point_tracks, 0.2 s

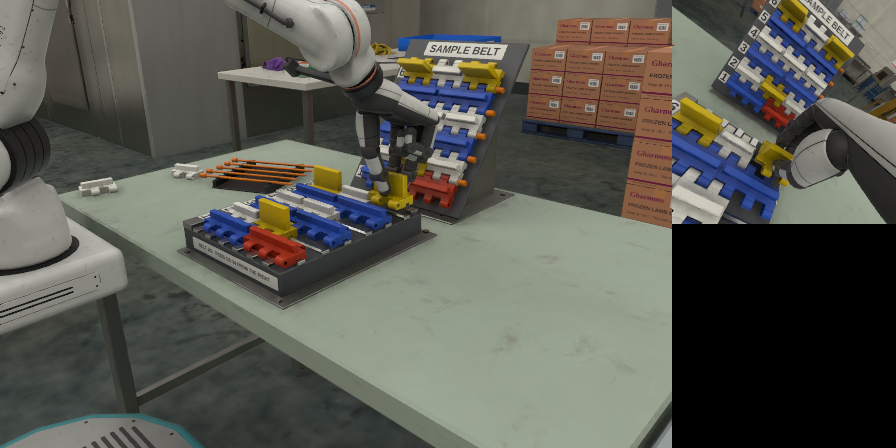R 93 -71 982, 6 91 40, 72 -32 62, 6, tips 21 53 176, 34 80 178, 9 81 177, -14 61 79, -31 60 72. Base. Camera 402, -3 -93 -37
0: (387.7, 111.6, 0.934)
1: (384.3, 183.3, 0.974)
2: (394.3, 179.1, 0.990)
3: (0.021, 0.053, 0.176)
4: (0.034, 0.080, 0.178)
5: (0.009, 0.081, 0.177)
6: (-0.014, 0.061, 0.079)
7: (-0.031, 0.060, 0.072)
base: (0.000, 0.000, 0.000)

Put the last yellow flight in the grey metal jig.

0: (386.5, 112.0, 0.936)
1: (384.3, 183.1, 0.978)
2: (392.1, 179.9, 0.990)
3: (0.024, 0.072, 0.170)
4: (0.032, 0.071, 0.175)
5: (0.009, 0.073, 0.174)
6: (-0.014, 0.062, 0.079)
